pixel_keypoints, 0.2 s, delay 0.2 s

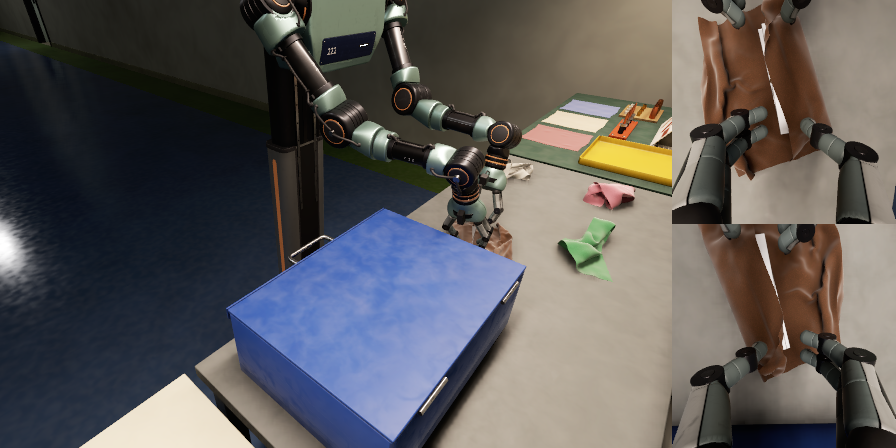R 338 43 1010, 25 71 66, 83 20 -53, 36, tips 0 -27 146, 12 26 147, -12 26 147. L 393 -15 1106, -23 93 28, -78 -34 52, 36, tips 0 27 145, 12 -26 146, -12 -26 147. Base. Camera 1458, 0 -84 -54

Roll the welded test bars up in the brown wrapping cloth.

R627480509618526510642534506t500500500i500500500m500500500 L651437506625493507647503502t500500500i500500500m500500500 B500500500
